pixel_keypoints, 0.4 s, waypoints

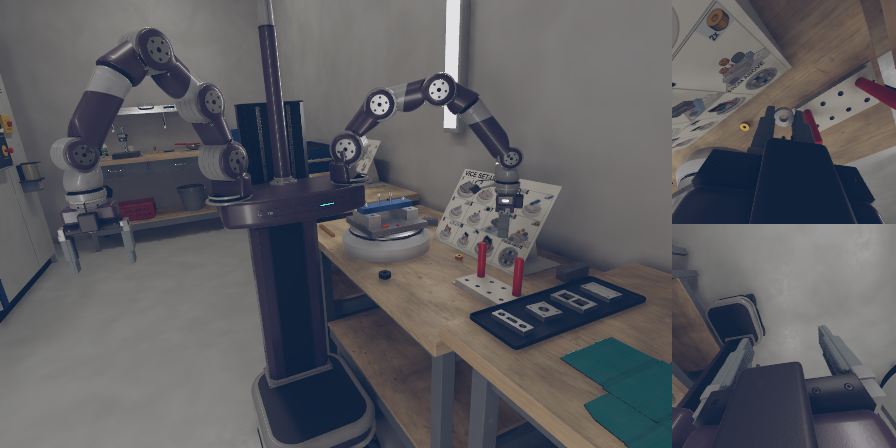R -488 79 788, 6 95 30, -92 17 -34, 94. L 501 23 1121, 6 95 31, -42 30 -86, 27. Base. Camera 537, -6 -95 -30

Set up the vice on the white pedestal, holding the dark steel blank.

R255472501299546501238563501 L667452501664512511664508490 B384499499
